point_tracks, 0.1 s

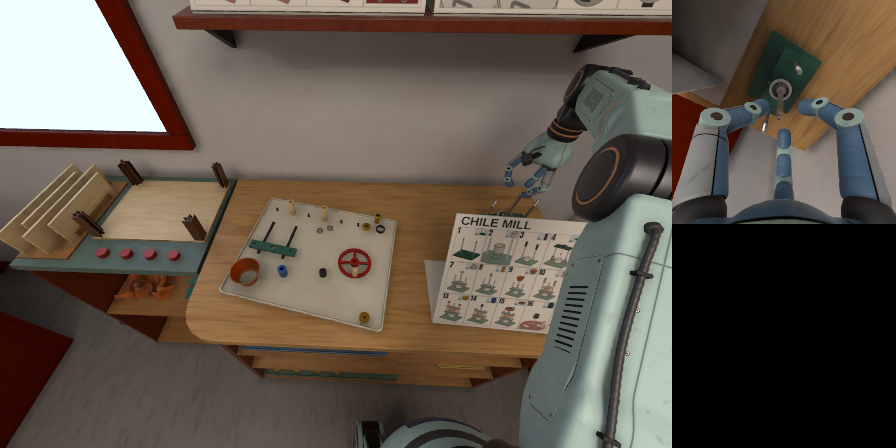R 497 -101 703, -2 65 76, 1 -76 65, 38, tips 0 -27 147, 23 13 146, -23 14 146. Base. Camera 701, 0 -63 -77
0: (551.0, 145.9, 0.612)
1: (527.0, 192.7, 0.685)
2: (517.1, 178.0, 0.722)
3: (0.000, -0.027, 0.147)
4: (0.023, 0.013, 0.146)
5: (-0.023, 0.014, 0.146)
base: (0.000, 0.000, 0.000)

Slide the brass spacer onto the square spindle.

0: (528.2, 144.7, 0.619)
1: (508.2, 191.2, 0.691)
2: (497.0, 176.7, 0.729)
3: (0.000, -0.028, 0.147)
